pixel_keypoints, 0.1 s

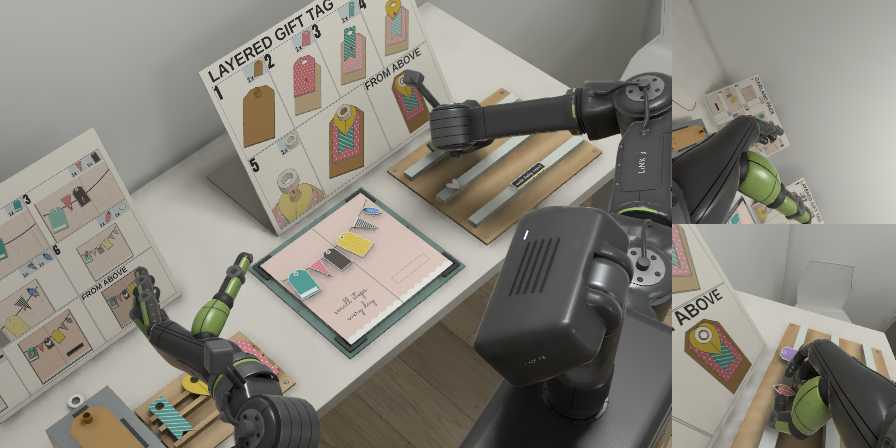R 189 -148 1913, -27 33 90, 73 -54 42, 14, tips 17 26 106, 17 67 108, 7 43 74, -10 41 66, -21 39 59. L -153 51 1198, 3 -79 61, 95 -17 -28, 96, tips 15 12 123, 21 -106 124, 4 -106 125, -13 -107 122, -28 -104 102. Base. Camera 1389, -5 -65 -76

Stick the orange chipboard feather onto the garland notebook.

R637325502602378501618360502i500500500m500500500r500499499l499500499 L344715500407557500309582500
